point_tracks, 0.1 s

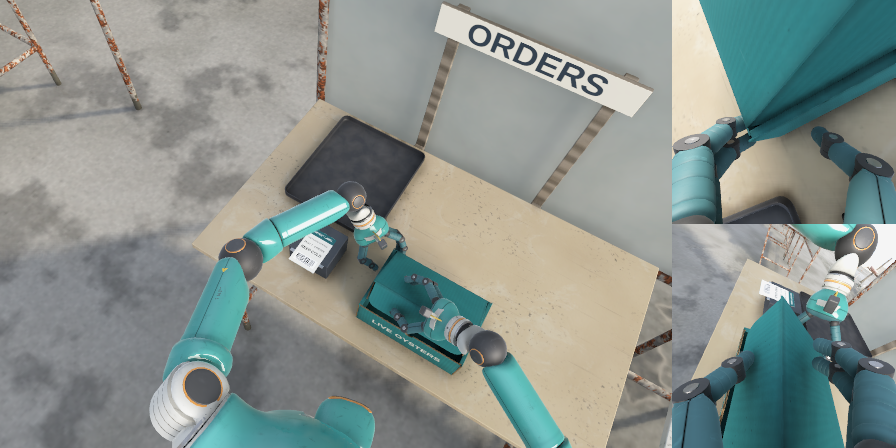R 158 169 1143, -59 -33 73, 47 -88 -1, 64, tips 0 -41 145, 12 39 146, -12 39 146. L 134 90 1308, 42 66 62, -84 54 1, 61, tips 0 39 145, 12 -40 146, -12 -38 146. Base. Camera 2031, 5 -50 -86
0: (442.7, 320.6, 1.055)
1: (394.9, 312.0, 1.143)
2: (412.1, 280.2, 1.143)
3: (0.000, -0.041, 0.145)
4: (0.012, 0.039, 0.146)
5: (-0.012, 0.039, 0.146)
10: (368.5, 227.4, 1.234)
11: (372.8, 265.3, 1.309)
12: (398.7, 248.8, 1.308)
13: (0.000, 0.039, 0.145)
14: (0.012, -0.040, 0.146)
15: (-0.012, -0.038, 0.146)
base: (0.000, 0.000, 0.000)

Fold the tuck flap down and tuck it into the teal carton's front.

0: (441.8, 320.9, 1.071)
1: (394.7, 313.1, 1.159)
2: (411.2, 282.2, 1.160)
3: (0.000, -0.040, 0.145)
4: (0.012, 0.040, 0.146)
10: (368.4, 228.0, 1.234)
11: (374.9, 264.4, 1.308)
12: (396.2, 251.2, 1.308)
14: (0.012, -0.030, 0.145)
15: (-0.012, -0.039, 0.147)
